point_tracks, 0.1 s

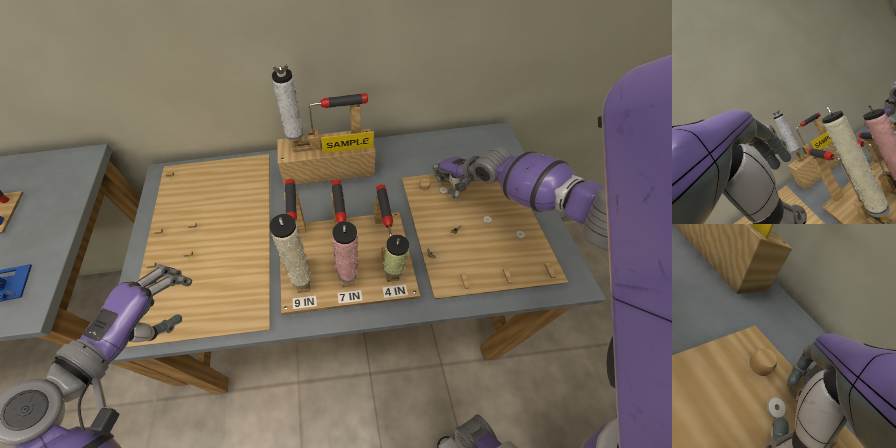R 325 -108 1051, 5 53 84, -44 -75 50, 24, tips 17 20 106, 17 74 108, 6 43 75, -10 41 66. L -266 129 591, 36 1 93, -17 98 6, 51, tips 15 -14 124, 24 -80 125, 6 -79 125, -10 -40 66. Base. Camera 861, -6 -54 -84
0: (452.9, 159.4, 0.949)
1: (448.1, 192.1, 1.040)
2: (439.3, 181.8, 1.062)
3: (0.017, 0.020, 0.106)
4: (0.017, 0.074, 0.108)
5: (0.006, 0.043, 0.075)
6: (-0.010, 0.041, 0.066)
10: (108.1, 316.8, 0.479)
11: (173.6, 319.9, 0.593)
12: (179.6, 279.1, 0.589)
13: (0.015, -0.014, 0.124)
14: (0.024, -0.080, 0.125)
15: (0.006, -0.079, 0.125)
16: (-0.010, -0.040, 0.066)
base: (0.000, 0.000, 0.000)

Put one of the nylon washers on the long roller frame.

0: (452.6, 159.6, 0.949)
1: (447.9, 192.4, 1.040)
2: (439.0, 181.9, 1.062)
3: (0.017, 0.019, 0.106)
4: (0.016, 0.075, 0.108)
6: (-0.010, 0.041, 0.067)
10: (108.0, 316.9, 0.479)
11: (173.6, 319.9, 0.593)
12: (179.6, 279.0, 0.589)
